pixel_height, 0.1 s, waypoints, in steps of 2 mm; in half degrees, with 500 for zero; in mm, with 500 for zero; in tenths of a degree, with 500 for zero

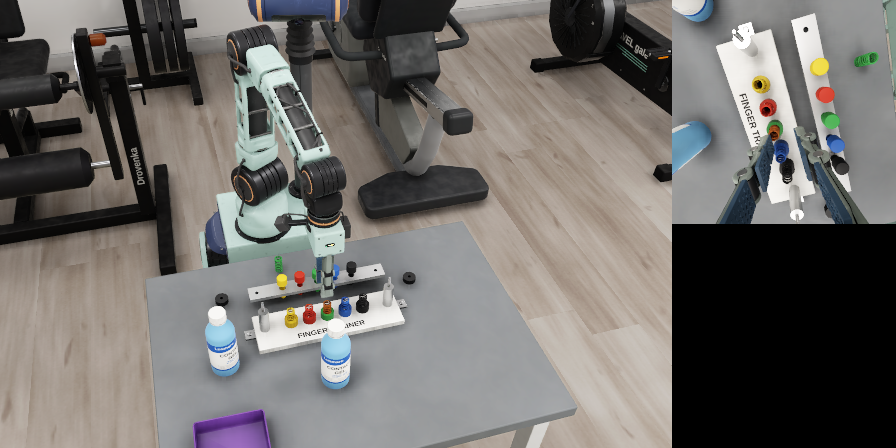R -15 1032 963, 0 100 1, -26 -1 97, 31. Base. Camera 2034, 1 67 74, 100 -1 0

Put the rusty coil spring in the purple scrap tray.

R325289496499500500500 B500500500
